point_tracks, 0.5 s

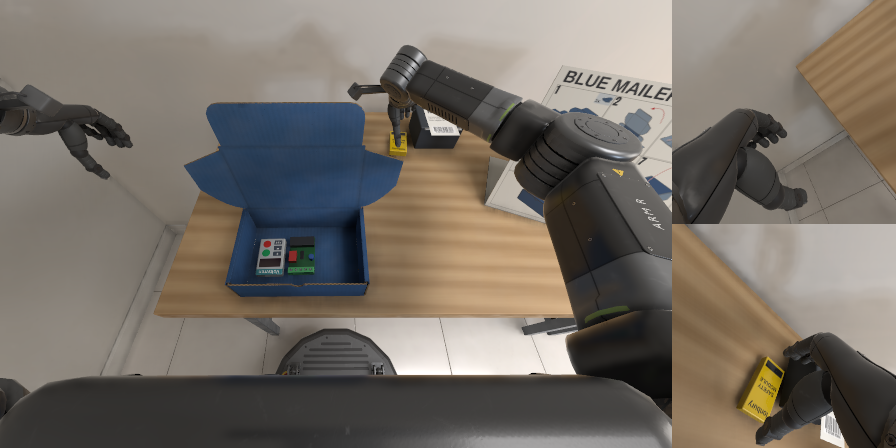R 174 -268 677, 23 54 81, 12 -84 53, 96, tips 15 -12 123, 21 101 126, 4 106 125, -12 106 121, -28 104 102. L -450 -136 486, 0 53 85, 0 85 -53, 73, tips 15 -3 124, 21 -91 126, 4 -91 125, -12 -91 122, -27 -92 108. Base. Head 0 55. Camera 1354, 0 -53 -85
0: (395.6, 84.9, 0.579)
1: (397.1, 141.4, 0.646)
2: (396.6, 115.2, 0.707)
3: (0.015, -0.012, 0.123)
4: (0.021, 0.101, 0.126)
5: (0.004, 0.106, 0.125)
6: (-0.012, 0.106, 0.121)
7: (-0.028, 0.104, 0.102)
10: (53.1, 98.0, 0.384)
11: (100.4, 172.5, 0.462)
12: (122.9, 140.1, 0.511)
13: (0.015, -0.003, 0.124)
14: (0.021, -0.091, 0.126)
15: (0.004, -0.091, 0.125)
16: (-0.012, -0.091, 0.122)
17: (-0.027, -0.092, 0.108)
base: (0.000, 0.000, 0.000)
head: (-0.002, 0.959)

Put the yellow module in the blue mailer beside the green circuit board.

0: (392.1, 100.3, 0.617)
1: (393.9, 152.2, 0.683)
2: (393.7, 126.5, 0.744)
3: (0.016, -0.012, 0.123)
4: (0.021, 0.105, 0.124)
10: (53.5, 98.0, 0.385)
11: (100.6, 172.4, 0.462)
12: (123.2, 140.1, 0.511)
17: (-0.027, -0.093, 0.108)
